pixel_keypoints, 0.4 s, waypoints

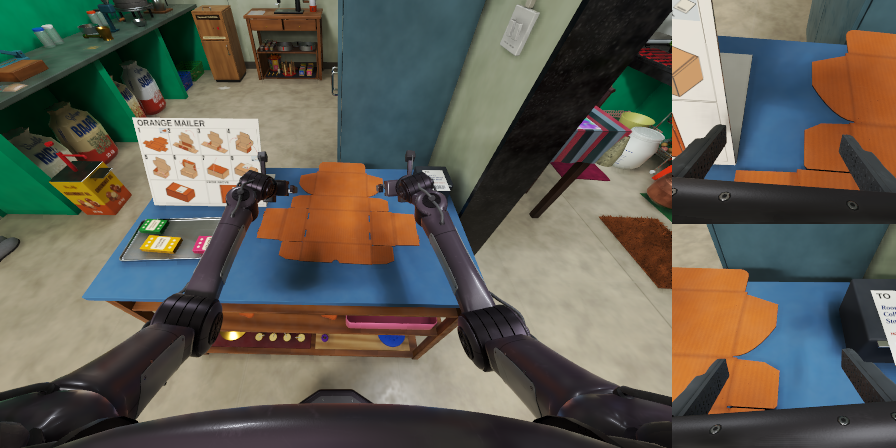R 205 -127 833, 0 -16 99, 100 -8 -1, 110. L -202 -121 856, 4 -9 100, 100 4 -3, 110. Base. Head 0 50. Camera 1464, 0 -64 -77

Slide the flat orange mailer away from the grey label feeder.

R574453511546453513583456509 L431444500460448500424446500 B500500500
